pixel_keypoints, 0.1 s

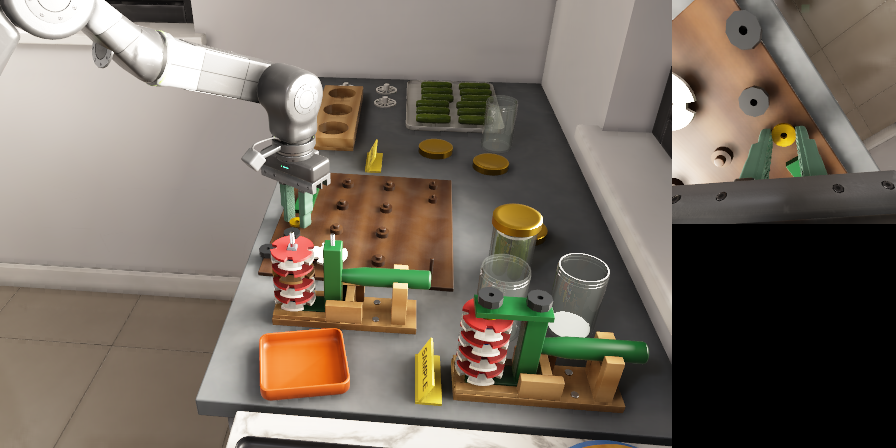R -67 -13 1061, 1 83 55, -80 -33 50, 25. Base. Camera 596, -1 -83 -55

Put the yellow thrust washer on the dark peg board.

R458394500474496497448479503 B500500500
